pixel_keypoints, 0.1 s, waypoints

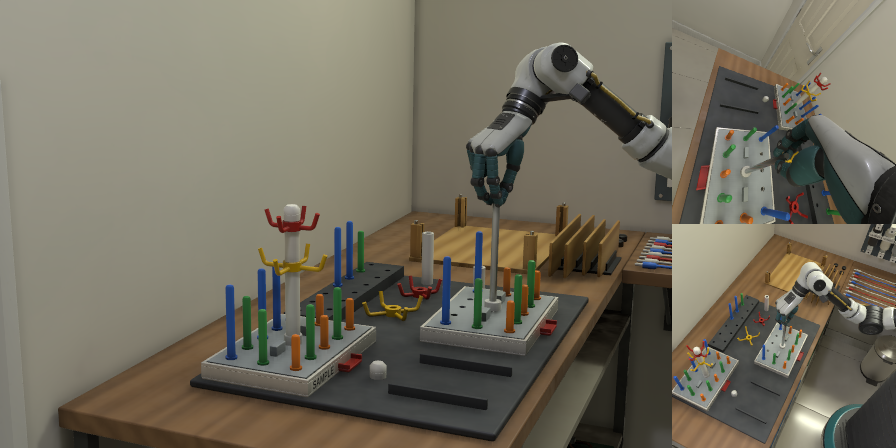R 264 -44 1608, 0 98 22, -81 13 -57, 2, tips 13 39 124, 24 55 125, 6 58 125, -10 40 58, -21 41 52. Base. Camera 541, 0 -98 -22

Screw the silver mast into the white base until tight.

R664349499666458497656458502t505511497i499493497m500493497r499501499l500501499 B501500500
